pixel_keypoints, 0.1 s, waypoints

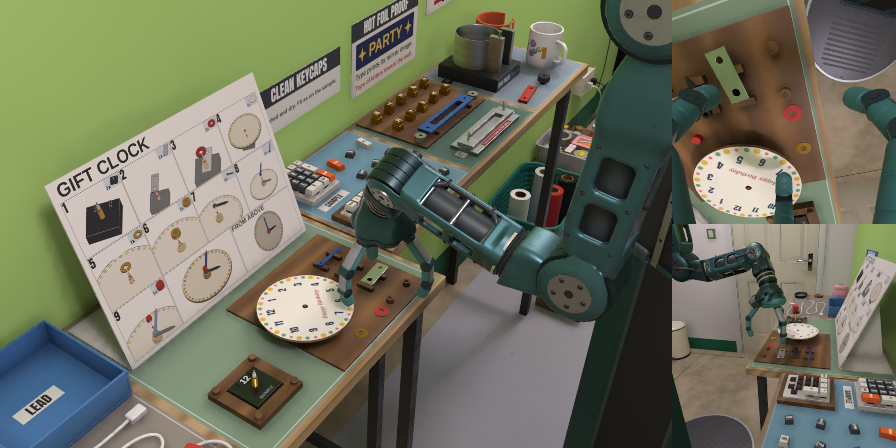R 70 86 1230, 0 81 59, 16 58 -80, 117, tips 0 -69 152, 57 33 152, -57 33 152. Base. Camera 852, 0 -81 -59

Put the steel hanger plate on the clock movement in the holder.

R545476520542540506544599531t500515500i480489498m520489498 B500500501
